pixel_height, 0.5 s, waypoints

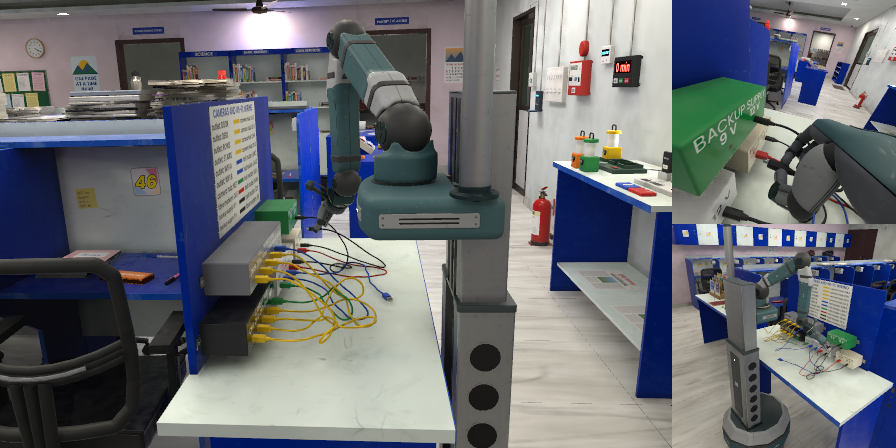R -74 417 1581, -51 86 11, 19 -1 98, 2, tips 18 34 107, 18 57 108, 7 45 62. Base. Camera 546, -1 24 97, 100 3 0

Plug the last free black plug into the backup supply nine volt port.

R302225147520486500498t501505498i501495497m500500500 B500500500
